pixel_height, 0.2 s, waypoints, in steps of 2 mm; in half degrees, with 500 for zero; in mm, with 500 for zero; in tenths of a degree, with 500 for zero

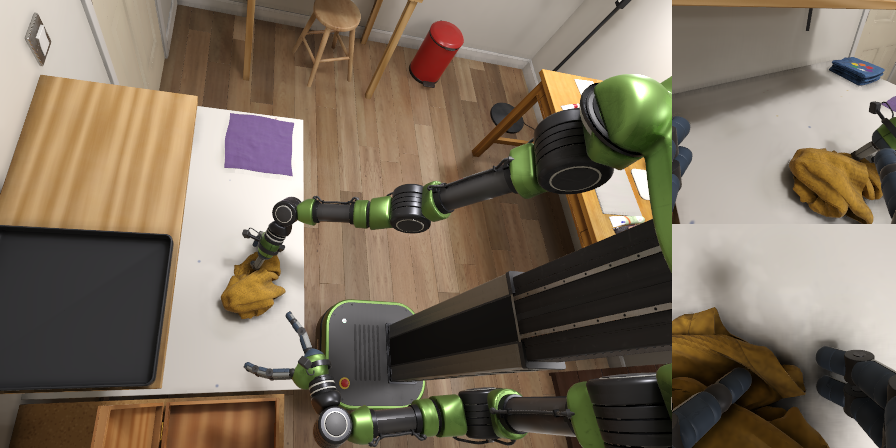R 51 1221 422, -25 97 5, 18 0 98, 46, tips 0 -32 145, 12 31 146, -12 30 146. L 95 979 121, -77 34 54, 58 0 82, 126, tips 0 75 145, 12 -74 147, -12 -74 147. Base. Camera 2041, 23 89 40, 97 -25 0

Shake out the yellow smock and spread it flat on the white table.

R256253408500500500492t500507499i500495500m500495500 L271341531 B500500500
